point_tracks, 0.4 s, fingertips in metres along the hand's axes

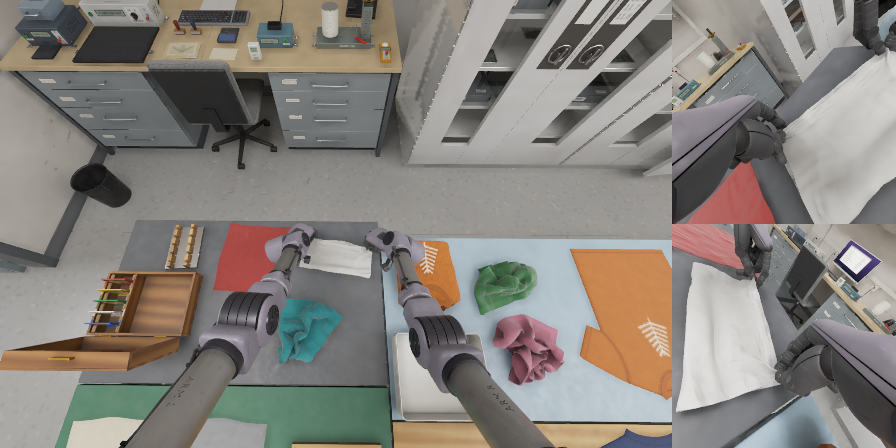R 134 94 998, -8 41 91, -64 -72 27, 0, tips 16 45 122, 21 56 126, 5 52 125, -12 43 56, -28 40 51. L -103 74 1005, 7 42 91, -39 85 -36, 0, tips 20 -70 112, 23 -78 126, 5 -36 117, -12 -43 55, -28 -40 51. Base. Camera 1772, 0 -41 -91
0: (376.7, 236.1, 0.888)
1: (371.5, 249.3, 0.995)
2: (368.0, 245.5, 1.000)
3 thumb: (0.016, 0.045, 0.122)
4 index: (0.021, 0.056, 0.126)
5 middle: (0.005, 0.052, 0.125)
6 ring: (-0.012, 0.043, 0.056)
7 little: (-0.028, 0.040, 0.051)
10: (302.8, 229.9, 0.896)
11: (307.3, 244.3, 1.002)
12: (309.5, 239.8, 1.009)
13 thumb: (0.020, -0.070, 0.112)
14 index: (0.023, -0.078, 0.126)
15 middle: (0.005, -0.036, 0.117)
16 ring: (-0.012, -0.043, 0.055)
17 little: (-0.028, -0.040, 0.051)
base: (0.000, 0.000, 0.000)

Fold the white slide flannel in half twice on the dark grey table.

0: (376.8, 236.0, 0.889)
1: (371.7, 249.3, 0.995)
2: (368.2, 245.4, 1.001)
3 thumb: (0.019, 0.067, 0.111)
4 index: (0.020, 0.040, 0.119)
5 middle: (0.005, 0.040, 0.118)
6 ring: (-0.012, 0.042, 0.057)
7 little: (-0.027, 0.039, 0.052)
10: (302.2, 229.3, 0.896)
11: (306.8, 243.8, 1.001)
12: (309.0, 239.3, 1.009)
13 thumb: (0.019, -0.072, 0.110)
14 index: (0.022, -0.073, 0.126)
15 middle: (0.005, -0.035, 0.117)
16 ring: (-0.012, -0.042, 0.056)
17 little: (-0.027, -0.040, 0.051)
